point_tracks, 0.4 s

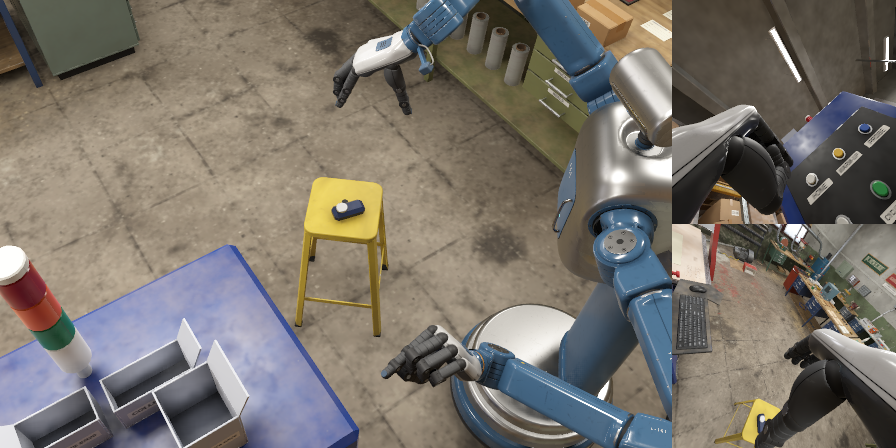R 91 -291 1580, 0 60 80, -98 -17 13, 136, tips 21 -15 175, 30 148 177, 6 149 178, -18 150 173, -40 147 146. L 105 288 1258, -87 36 -34, 6 76 65, 0, tips 30 -62 114, 24 -68 177, 9 -62 106, -14 -57 94, -32 -55 85. Camera 2577, 0 -60 -80
0: (374.7, 63.3, 1.484)
1: (404.5, 107.3, 1.570)
2: (340.9, 98.1, 1.590)
3: (0.021, -0.015, 0.175)
4: (0.030, 0.148, 0.177)
5: (0.006, 0.149, 0.178)
6: (-0.018, 0.150, 0.173)
7: (-0.040, 0.147, 0.146)
10: (440.5, 346.1, 1.298)
11: (389.7, 375.7, 1.264)
12: (389.6, 369.4, 1.251)
13: (0.030, -0.062, 0.114)
14: (0.024, -0.068, 0.177)
15: (0.009, -0.062, 0.106)
16: (-0.014, -0.057, 0.094)
17: (-0.032, -0.055, 0.085)

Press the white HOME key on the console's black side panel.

done
